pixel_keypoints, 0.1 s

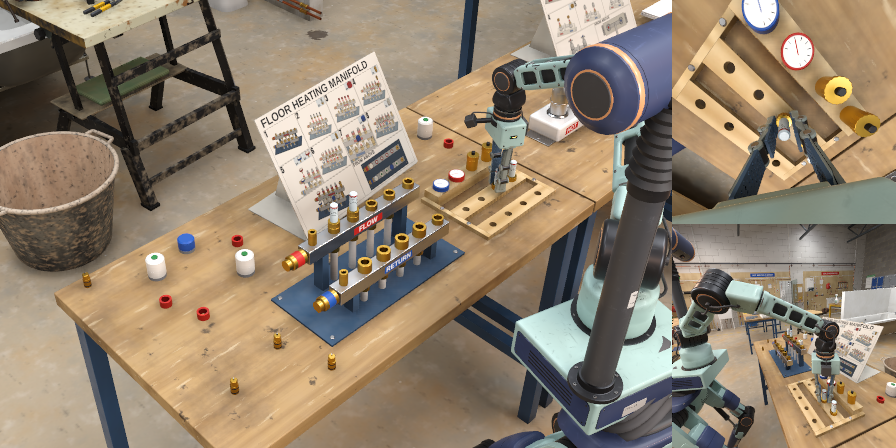R 390 -106 2092, 0 78 62, -25 -60 76, 24. Base. Camera 1253, 0 -78 -62

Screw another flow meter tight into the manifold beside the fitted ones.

R664355488661422493657415484
